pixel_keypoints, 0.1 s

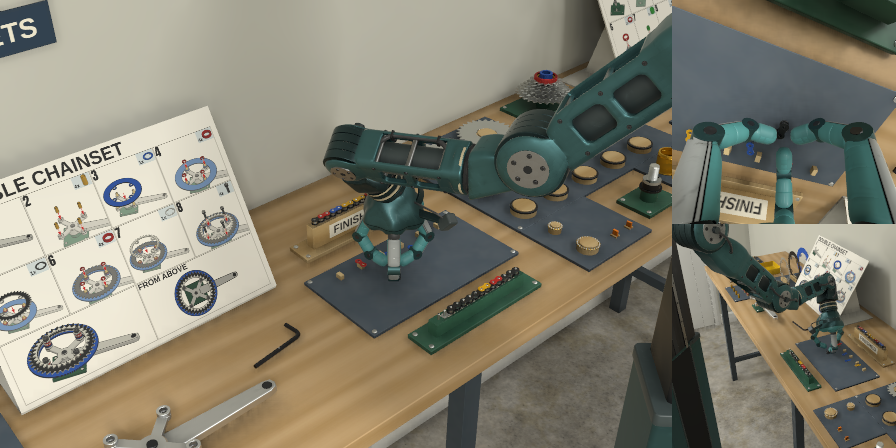R 91 71 1365, 3 83 56, -89 28 -37, 19, tips 0 -18 136, 15 9 136, -16 9 136. Base. Camera 843, -3 -83 -56

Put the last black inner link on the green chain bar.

R556470501567558501544572500t500500501i501500501m500500501 B500500500
